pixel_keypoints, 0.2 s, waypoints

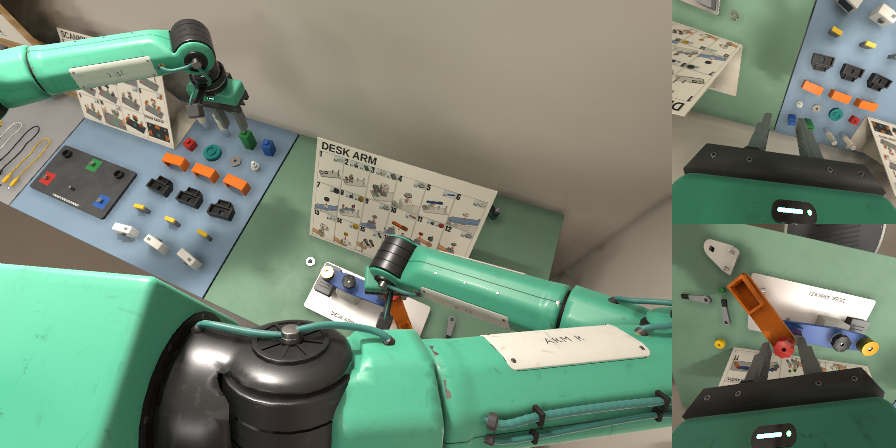R 123 153 812, 11 42 90, -99 -3 13, 39. L -235 -231 856, 11 42 90, -95 -23 22, 37. Base. Camera 968, -11 -42 -90

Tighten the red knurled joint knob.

R557578500 L377291500 B500500501
